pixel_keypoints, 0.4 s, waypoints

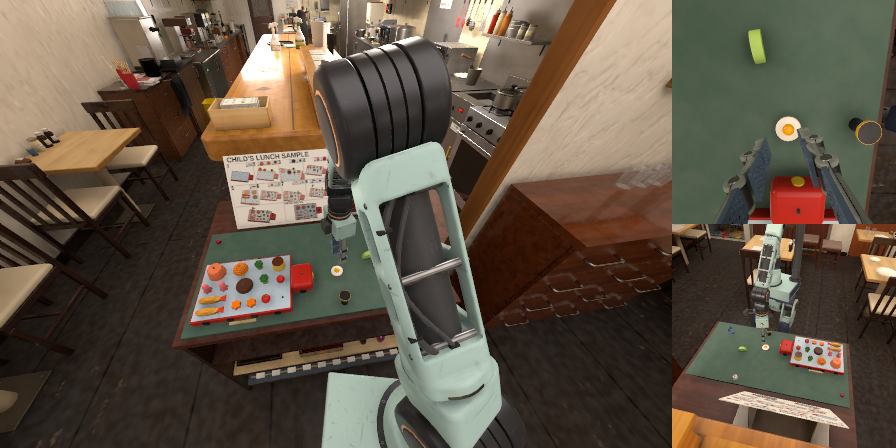R 8 97 741, 0 71 71, 42 64 -64, 37. Base. Camera 707, 0 -70 -71

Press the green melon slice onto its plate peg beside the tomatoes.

R533496579526522570533540571 B500500500
